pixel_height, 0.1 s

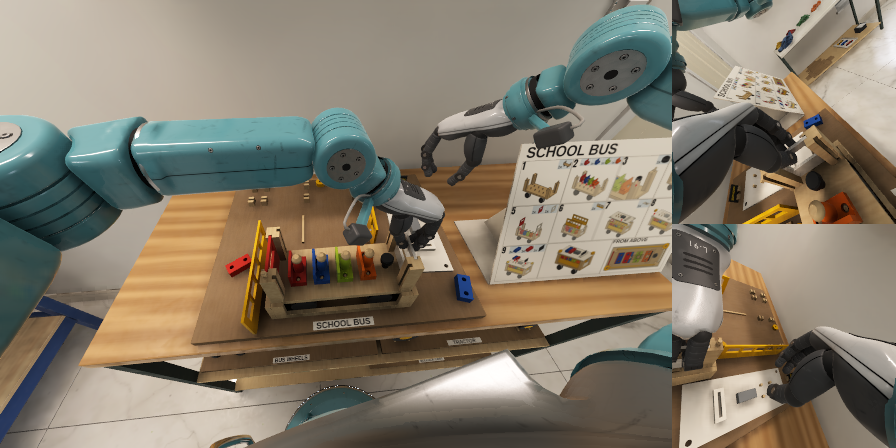R 199 261 342, 1 100 1, -71 0 71, 27, tips 15 26 124, 24 68 125, 6 68 125. L 128 322 229, 9 100 1, -98 9 -16, 2, tips 15 -38 125, 24 -55 126, 6 -57 125. Base. Head -16 50. Camera 482, 0 77 64, 100 0 0

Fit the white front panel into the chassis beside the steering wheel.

R430168224504484498502t500499500i500501500m500501500 L408241160500500500502t500501500i500498500m500498500 B500500500 E501500
